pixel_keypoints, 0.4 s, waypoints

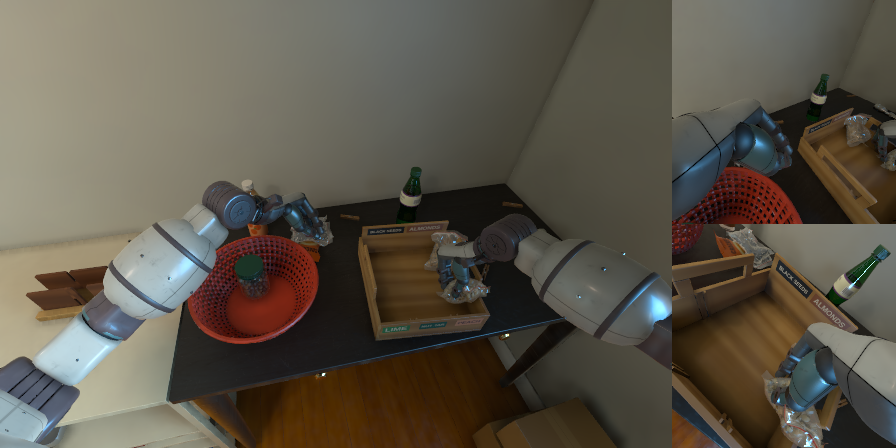R 315 169 850, 5 86 51, -36 -46 81, 16, tips 23 30 155, 30 66 156, 5 66 155. L -54 22 805, 57 66 49, -17 68 -71, 0, tips 21 -52 153, 30 -67 155, 6 -63 154. Base. Head 12 44. Camera 1528, 0 -72 -69

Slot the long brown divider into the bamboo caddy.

R618537501614593508609585494t499509498i500495498m500498499 L515460495535515499536507499t501497499i500501499m500500500 B500500500 E499500
